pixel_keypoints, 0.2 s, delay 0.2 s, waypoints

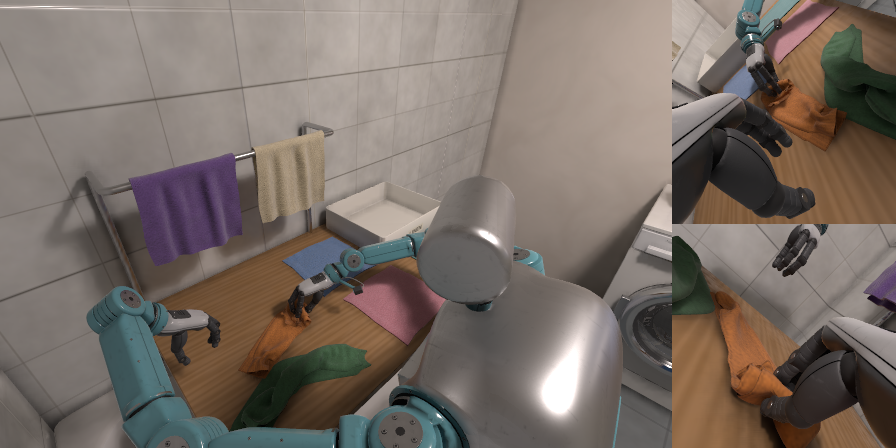R -109 264 994, -41 87 28, -80 -20 -57, 8, tips 15 29 125, 21 52 126, 4 54 126. L -308 286 755, 2 86 52, -66 40 -64, 50, tips 15 -14 124, 21 -79 126, 4 -79 125. Base. Camera 762, -1 -86 -51

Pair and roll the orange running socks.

R474567496470617504464618510t501512497i499492497m500495498 L351631501349703498379671503t500500500i500499499m500500500 B500500500
